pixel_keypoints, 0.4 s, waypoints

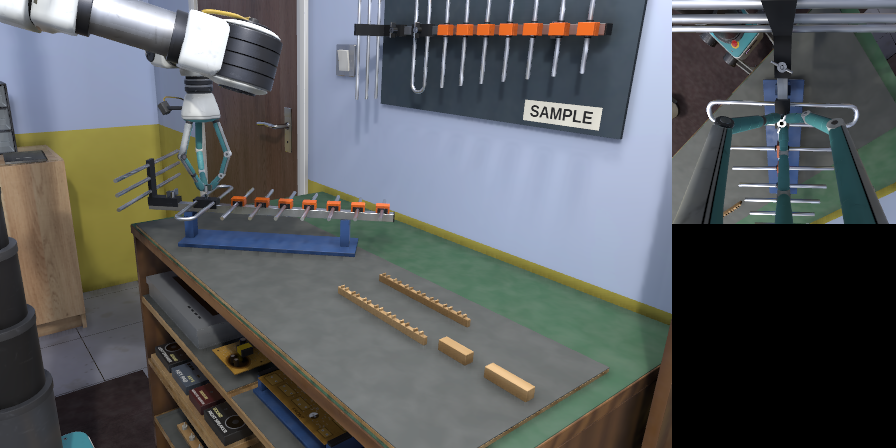R -294 -88 1236, 0 96 30, 59 -24 77, 9, tips 0 -12 199, 7 3 199, -11 6 199. Base. Camera 453, 2 -95 -32

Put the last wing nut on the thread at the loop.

R366369503367449505374447500t500510497i495497499m509491495 B500500500
